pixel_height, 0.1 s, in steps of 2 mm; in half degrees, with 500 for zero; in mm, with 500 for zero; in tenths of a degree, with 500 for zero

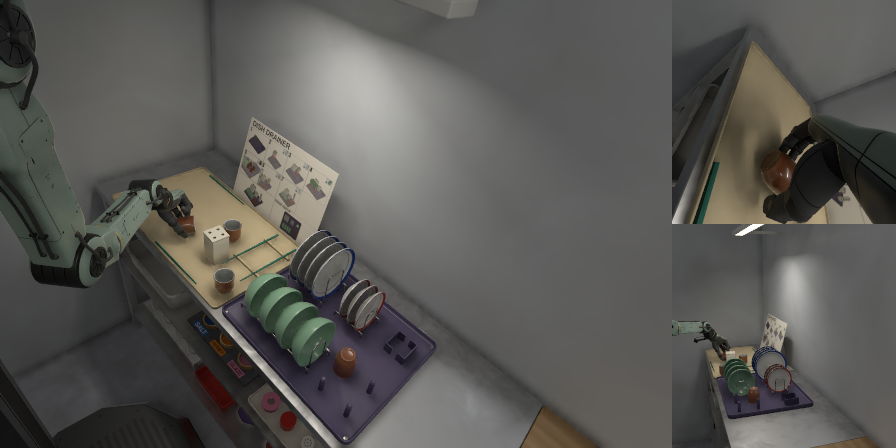R -350 891 994, 40 91 11, -28 0 96, 66, tips 20 13 149, 31 98 150, 8 99 150, -13 48 79. Base. Camera 1729, 10 63 77, 99 -16 0

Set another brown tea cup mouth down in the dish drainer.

R182223419504500483499t500500500i500500500m500499500r500500500 B500500500
